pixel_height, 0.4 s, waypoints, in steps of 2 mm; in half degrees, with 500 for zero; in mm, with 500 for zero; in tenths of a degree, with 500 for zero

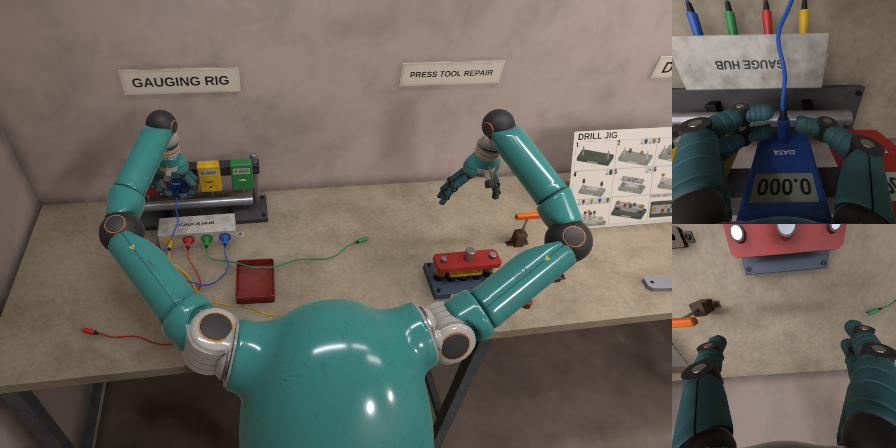R 396 858 998, -3 100 9, -99 -2 -13, 126, tips 0 -75 146, 12 74 147, -12 74 147. L -391 949 1054, 0 100 0, -100 0 -9, 20, tips 0 19 129, 12 -18 131, -12 -18 130. Base. Camera 1923, 4 70 71, 100 -5 0

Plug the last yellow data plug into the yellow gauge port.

R468195532 L173194507500509500501t500500500i500500500m500500500 B500500500
